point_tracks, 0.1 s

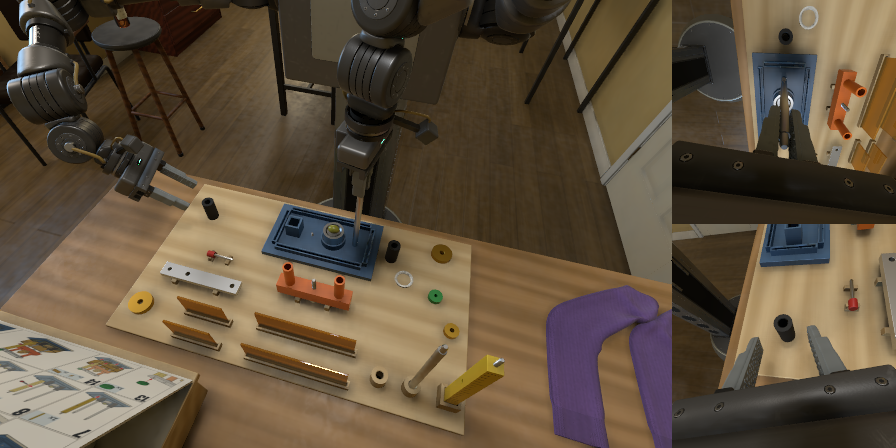R -323 -66 741, 73 42 54, -1 79 -61, 53. L 44 -66 596, -2 61 80, -45 70 -55, 11. Base. Camera 1442, 2 -61 -80
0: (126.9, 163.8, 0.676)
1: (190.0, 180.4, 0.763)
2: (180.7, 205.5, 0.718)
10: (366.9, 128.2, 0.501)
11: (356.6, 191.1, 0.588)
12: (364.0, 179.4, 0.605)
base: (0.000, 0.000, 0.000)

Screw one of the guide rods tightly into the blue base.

0: (126.9, 163.9, 0.675)
1: (190.0, 180.5, 0.763)
2: (180.7, 205.6, 0.718)
10: (367.3, 128.6, 0.500)
11: (355.4, 187.3, 0.593)
12: (365.0, 183.2, 0.599)
